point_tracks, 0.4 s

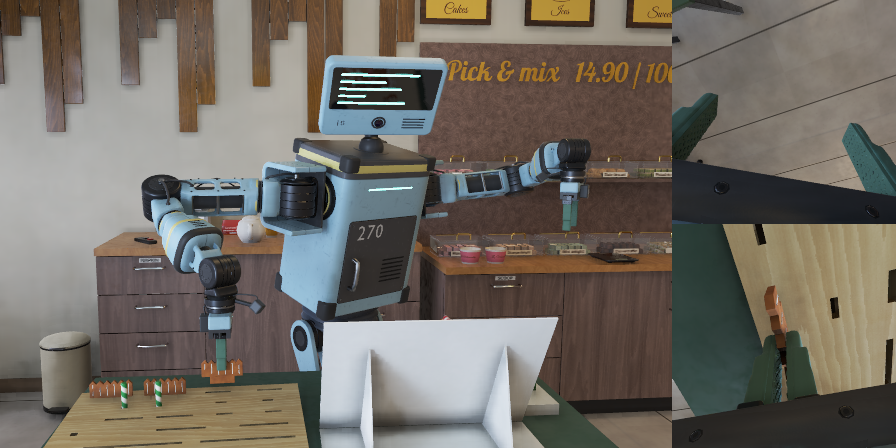R -254 311 1400, 0 99 12, 13 11 -98, 6. L 667 0 1795, -1 99 12, 48 -10 87, 110. Base. Camera 1367, 0 -99 -12
0: (219.6, 309.9, 1.386)
1: (221.0, 360.7, 1.413)
2: (220.5, 364.6, 1.387)
10: (571.2, 181.0, 1.781)
11: (572.3, 220.9, 1.852)
12: (565.4, 225.4, 1.739)
base: (0.000, 0.000, 0.000)

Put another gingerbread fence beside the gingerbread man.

0: (259.3, 307.4, 1.372)
1: (260.0, 358.7, 1.400)
2: (260.1, 362.8, 1.373)
10: (571.4, 181.1, 1.780)
11: (572.5, 221.0, 1.851)
12: (565.6, 225.6, 1.738)
